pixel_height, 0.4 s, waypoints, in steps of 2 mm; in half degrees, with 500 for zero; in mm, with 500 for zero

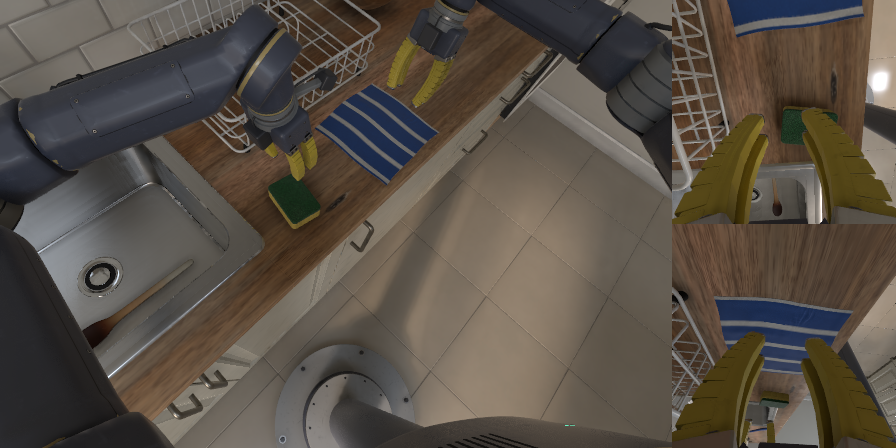R 216 526 563, -20 95 -23, 74 0 -67, 47. L -25 506 357, 14 98 14, 73 0 -69, 44. Camera 1495, 10 91 41, 99 -11 0

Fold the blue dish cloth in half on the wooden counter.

R406092484500500500499 L336137490501500499499
